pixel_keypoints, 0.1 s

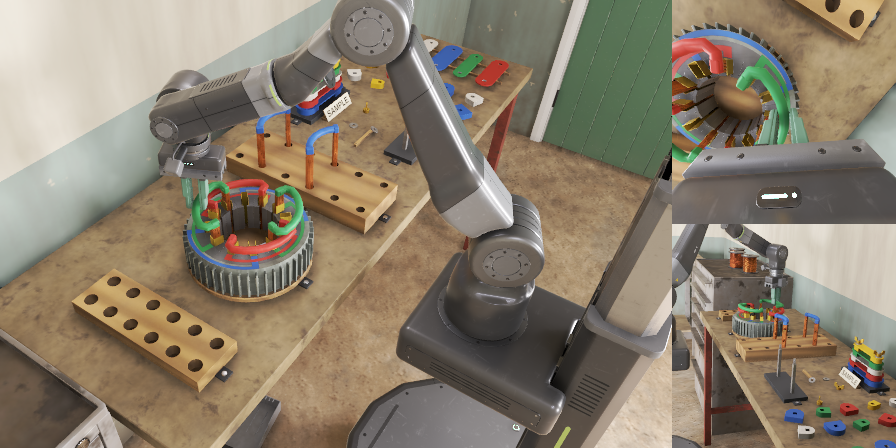R -265 -43 1148, -8 74 67, -100 -9 -1, 15. Base. Camera 891, 5 -74 -67

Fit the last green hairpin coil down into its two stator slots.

R356388500373466500349462500 B500500500
